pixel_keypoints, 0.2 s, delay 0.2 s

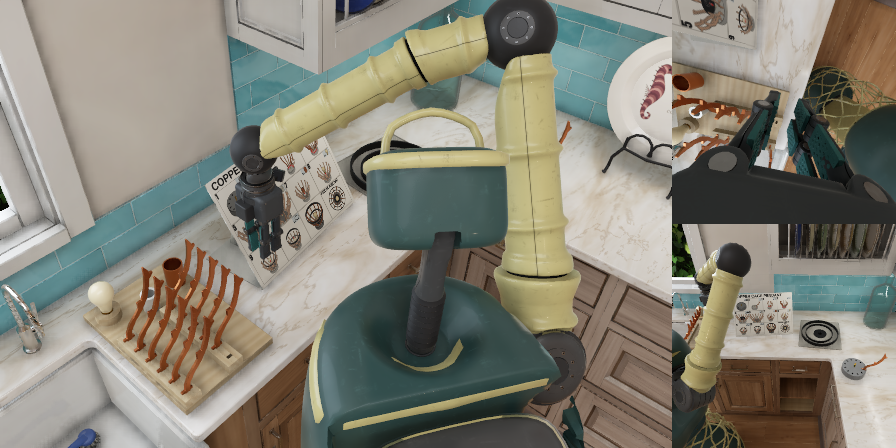R -146 37 1254, 0 74 67, 73 46 -50, 22. Base. Camera 1143, 1 -75 -66

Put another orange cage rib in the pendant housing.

R377512482378570483392585483 B500500500
